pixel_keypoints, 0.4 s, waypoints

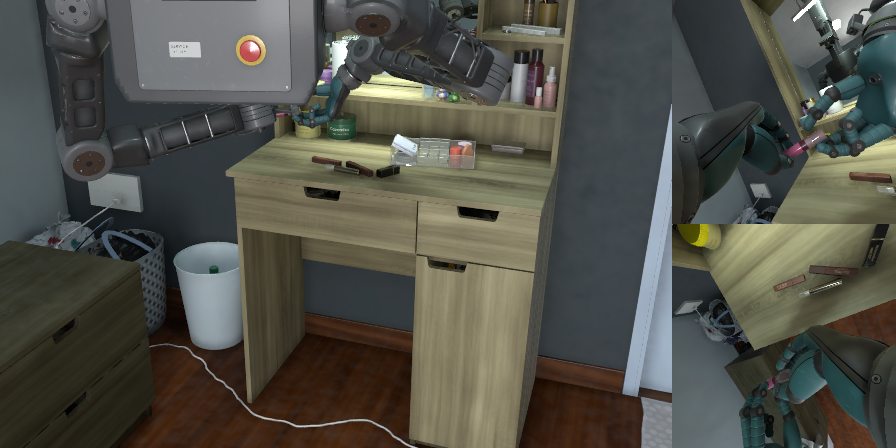R -95 -277 1860, -98 19 3, 17 79 59, 21, tips 14 29 124, 24 64 125, 6 65 125, -10 40 66. L -151 -266 1856, 11 37 92, 16 91 -38, 9, tips 14 -34 124, 23 -58 125, 6 -59 125, -10 -43 56. Base. Camera 1417, 0 -92 -40

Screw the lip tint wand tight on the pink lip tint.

R508314499458315498461342500t500500500i500500500m500500500r500500499 L426293500437339501435328499t503477491i498511496m499512494r500500500 B500500500
